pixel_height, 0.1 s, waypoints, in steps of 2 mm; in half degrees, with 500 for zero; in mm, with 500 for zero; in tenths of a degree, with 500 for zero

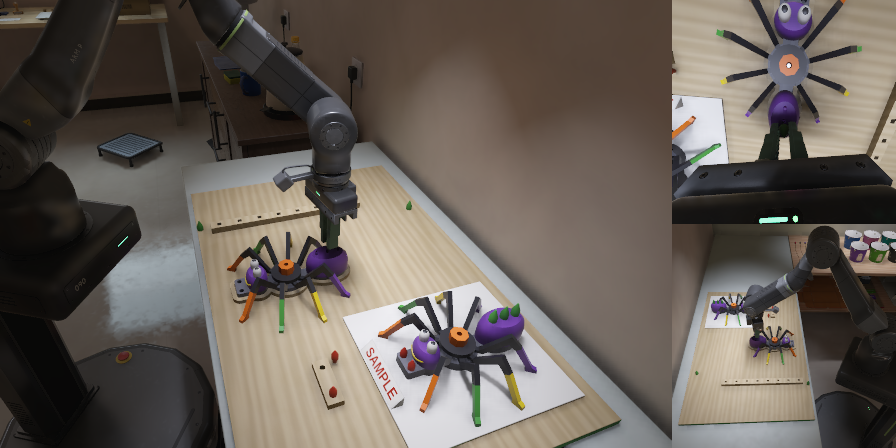R 0 501 664, 0 100 0, -50 0 87, 12. Base. Camera 1399, 1 57 82, 100 -2 0

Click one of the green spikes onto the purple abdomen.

R326239449500501500488 B499500500
